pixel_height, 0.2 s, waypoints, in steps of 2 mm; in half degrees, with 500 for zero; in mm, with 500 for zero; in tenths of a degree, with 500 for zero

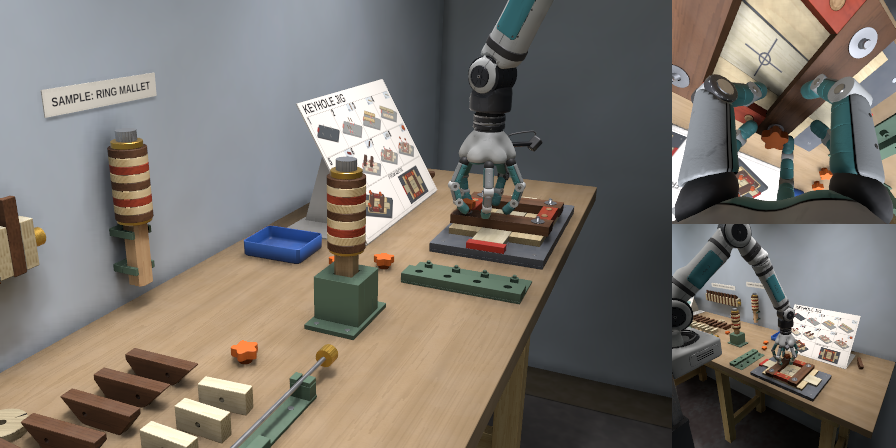R 289 401 1301, 0 100 0, -68 0 -73, 71, tips 0 -45 146, 42 -14 146, 26 36 147, -19 36 146, -43 -14 146. Base. Camera 1309, 0 32 95, 100 1 0

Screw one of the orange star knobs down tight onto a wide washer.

R481203454500500500507t500500500i500500500m501500500r493508501l501500500
